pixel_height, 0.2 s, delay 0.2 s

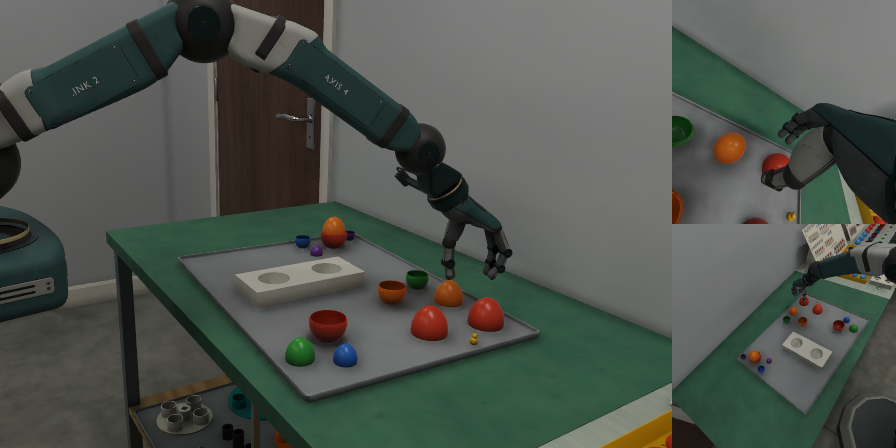R 236 355 962, -1 100 0, 97 1 24, 55, tips 15 11 124, 24 82 126, 6 82 125. Base. Camera 440, 1 28 96, 100 -3 0

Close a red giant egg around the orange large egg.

R487284073500505499501t500500500i500501500m500500500
